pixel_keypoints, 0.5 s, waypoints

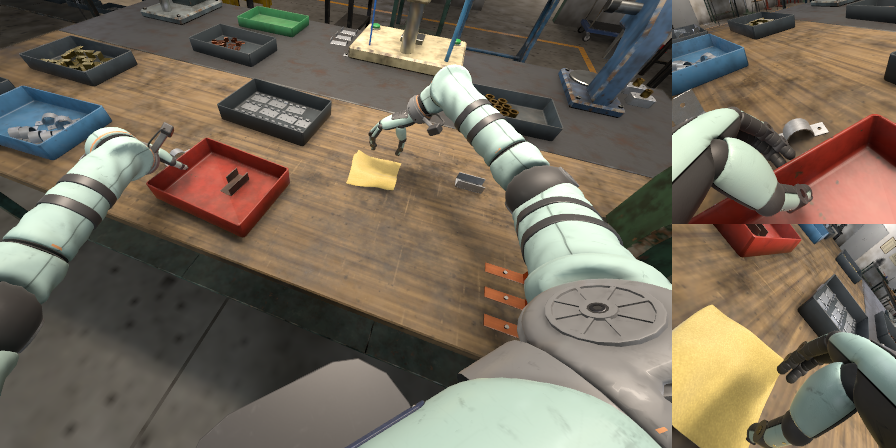R 134 -203 702, -5 59 81, -94 -31 17, 53, tips 12 7 105, 18 72 105, 4 72 105. L -393 -151 649, 31 13 94, 83 44 -33, 27, tips 13 -19 104, 17 -59 105, 4 -59 105. Camera 495, 5 -59 -81

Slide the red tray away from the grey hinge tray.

R559323500563393499535381501t500500500i500500500m500500500 L292378500346412504339406496t500492500i500508500m500510500
